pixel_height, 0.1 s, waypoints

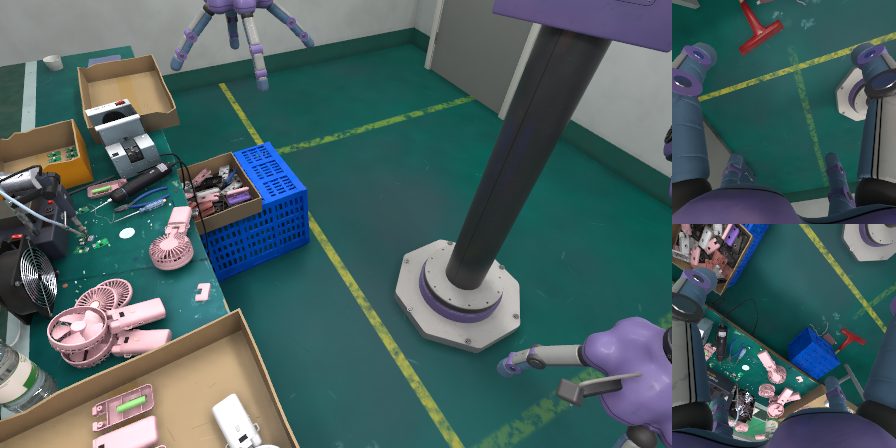R -186 363 815, 0 100 0, 42 0 -91, 195, tips 0 -109 179, 145 0 158, 0 109 179, -145 0 158. L 334 507 143, 0 100 0, -82 0 58, 195, tips 0 110 179, 110 0 179, 0 -110 179, -110 0 179. Camera 649, 1 73 68, 100 -2 0

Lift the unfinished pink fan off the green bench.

R240058295500500500480t500512500i500500500m500488500r500500500 L585410143505499506481t500488500i488500500m500512500r512500500
